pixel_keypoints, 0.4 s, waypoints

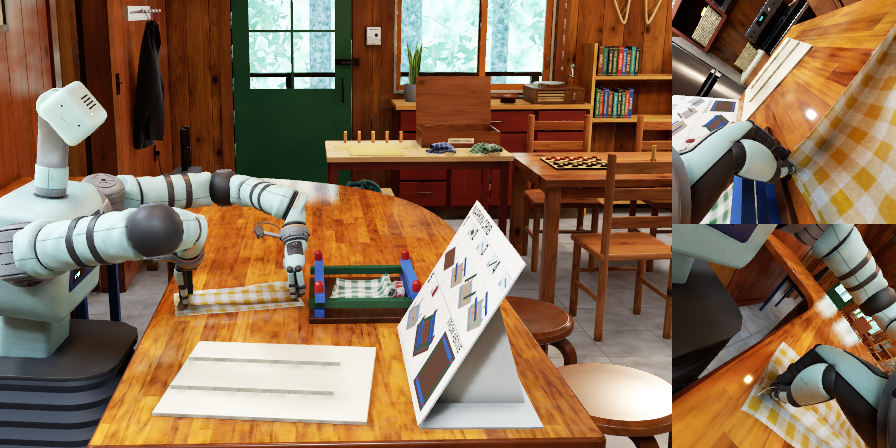R -320 162 1818, 0 97 24, -14 -24 96, 0, tips 12 36 105, 18 41 105, 4 38 105. L -86 152 1857, 9 96 25, -13 -24 96, 0, tips 12 -39 104, 19 -42 105, 4 -34 102. Base. Camera 1626, 0 -97 -24

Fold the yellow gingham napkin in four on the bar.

R347531498349619491350608504t501483500i500520500m500522500 L454525498459600504461609493t501519501i499484500m498475503 B500500500
